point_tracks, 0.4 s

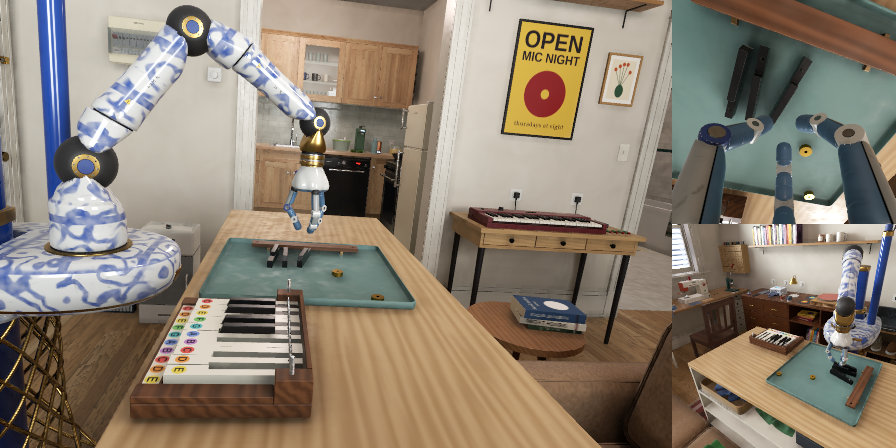R -71 4 1096, -8 98 20, 99 11 -11, 29, tips 0 -22 146, 20 12 147, -20 11 146. Base. Camera 1209, 8 -97 -22
0: (309.9, 176.7, 1.071)
1: (296.7, 223.6, 1.099)
2: (316.1, 225.7, 1.093)
3: (0.000, -0.022, 0.146)
4: (0.020, 0.012, 0.147)
5: (-0.020, 0.011, 0.146)
base: (0.000, 0.000, 0.000)

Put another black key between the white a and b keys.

0: (309.5, 192.7, 1.091)
1: (296.9, 238.4, 1.120)
2: (315.7, 240.5, 1.114)
4: (0.019, 0.011, 0.147)
